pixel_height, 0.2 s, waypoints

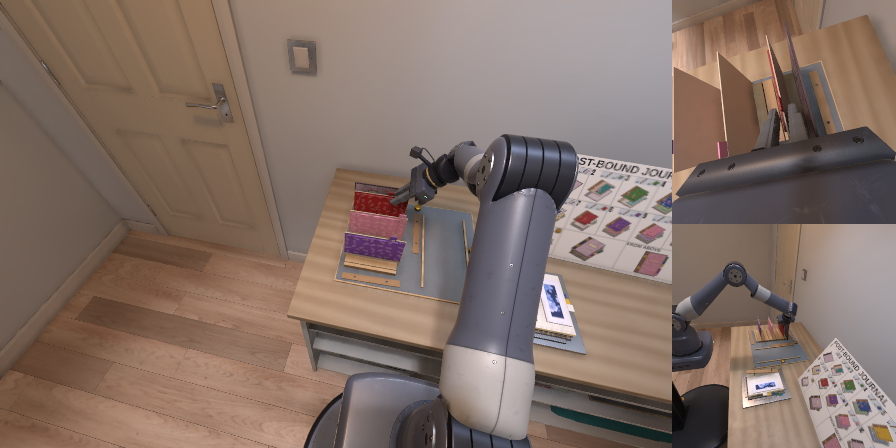R 178 606 600, -63 77 15, 20 -3 98, 15. Base. Camera 731, 0 77 64, 100 0 0

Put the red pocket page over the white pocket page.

R394198124500500500500 B500500500
